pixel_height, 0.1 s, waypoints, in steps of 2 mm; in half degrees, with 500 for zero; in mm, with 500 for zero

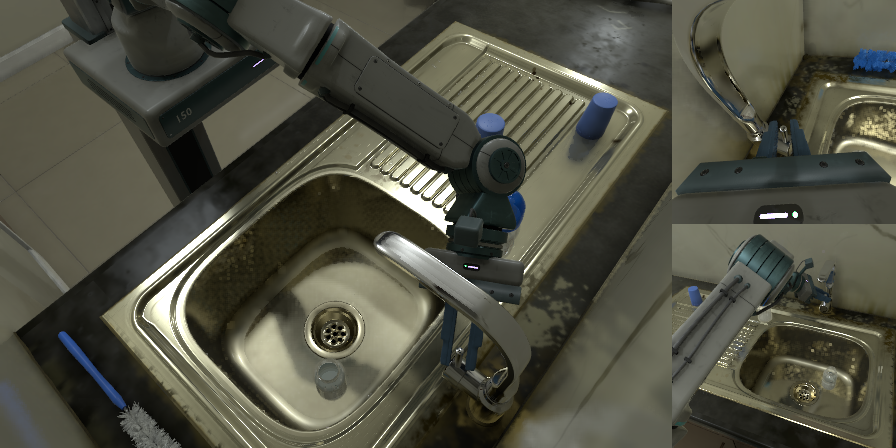R 108 557 179, -18 53 -83, -96 10 27, 17. Camera 1516, -5 83 55, 100 7 0

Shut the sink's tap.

R457356480500500500513
